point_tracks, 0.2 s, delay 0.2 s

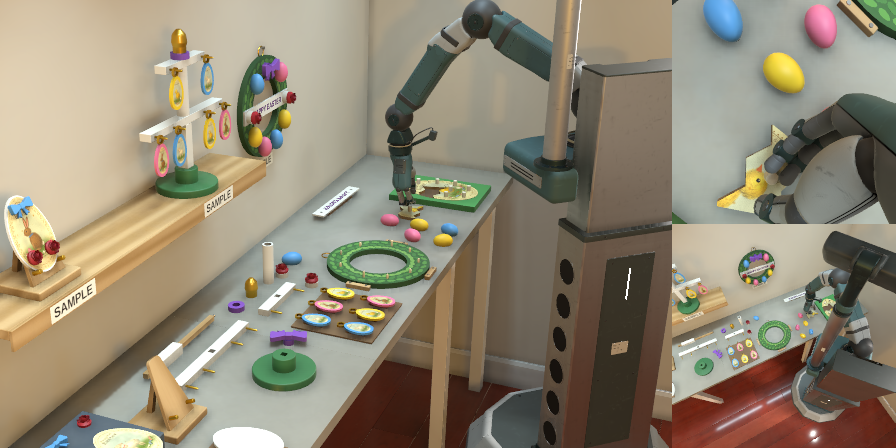R 211 -80 2756, 28 54 80, -28 84 -47, 18, tips 15 30 124, 24 63 125, 7 63 125. Base. Camera 1046, 1 -92 -39
0: (400.6, 169.5, 2.661)
1: (412.0, 188.8, 2.765)
2: (408.7, 200.0, 2.747)
3: (0.015, 0.030, 0.124)
4: (0.024, 0.063, 0.125)
5: (0.007, 0.063, 0.125)
base: (0.000, 0.000, 0.000)

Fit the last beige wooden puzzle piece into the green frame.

0: (402.0, 166.5, 2.665)
1: (416.6, 190.5, 2.758)
2: (405.8, 198.0, 2.753)
